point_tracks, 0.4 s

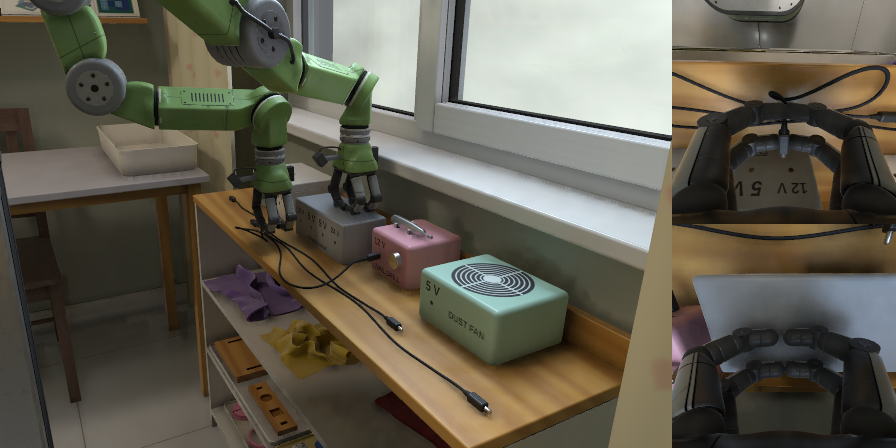R 36 -21 1157, 0 94 33, -51 -29 81, 3, tips 18 -12 125, 18 7 125, -18 8 125, -18 -8 125. L -130 15 1190, 1 94 34, -48 -30 83, 0, tips 18 6 130, 18 -4 129, -18 -11 130, -18 12 130. Base. Camera 436, 1 -94 -33
0: (353.7, 155.2, 1.117)
1: (355.9, 214.5, 1.148)
2: (349.7, 211.4, 1.166)
3: (0.018, -0.012, 0.125)
4: (0.018, 0.007, 0.125)
5: (-0.018, 0.008, 0.125)
6: (-0.018, -0.008, 0.125)
10: (270.1, 174.9, 1.149)
11: (271.3, 228.7, 1.198)
12: (274.9, 231.6, 1.182)
13: (0.018, 0.006, 0.130)
14: (0.018, -0.004, 0.129)
15: (-0.018, -0.011, 0.130)
16: (-0.018, 0.012, 0.130)
base: (0.000, 0.000, 0.000)

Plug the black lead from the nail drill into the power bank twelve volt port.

0: (352.6, 161.6, 1.119)
1: (356.3, 221.7, 1.143)
2: (346.7, 216.6, 1.173)
3: (0.018, -0.017, 0.130)
4: (0.018, 0.016, 0.130)
5: (-0.018, 0.016, 0.130)
6: (-0.018, -0.016, 0.130)
10: (273.6, 173.7, 1.161)
11: (274.5, 227.0, 1.211)
12: (278.4, 229.8, 1.194)
13: (0.018, -0.009, 0.119)
14: (0.018, 0.017, 0.112)
15: (-0.018, 0.011, 0.113)
16: (-0.018, -0.011, 0.114)
